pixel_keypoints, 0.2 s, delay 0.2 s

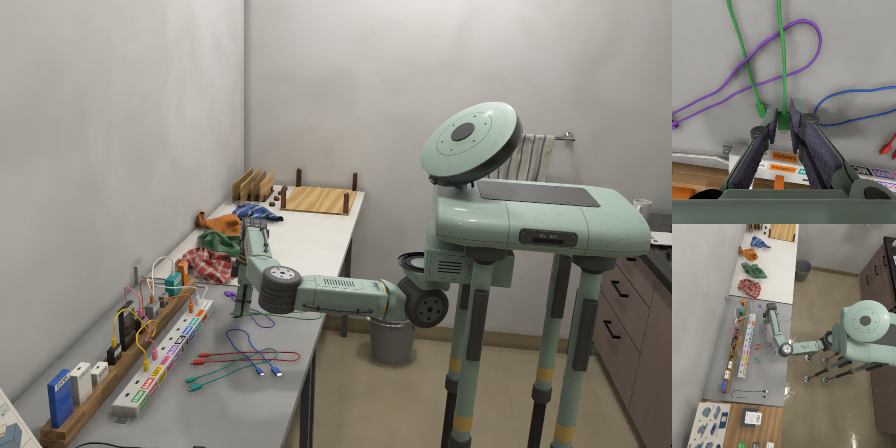R -280 249 1982, -17 94 29, 14 31 -94, 16. Base. Camera 1734, 4 -95 -31

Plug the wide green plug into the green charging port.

R413544495410599491408603498 B500500500
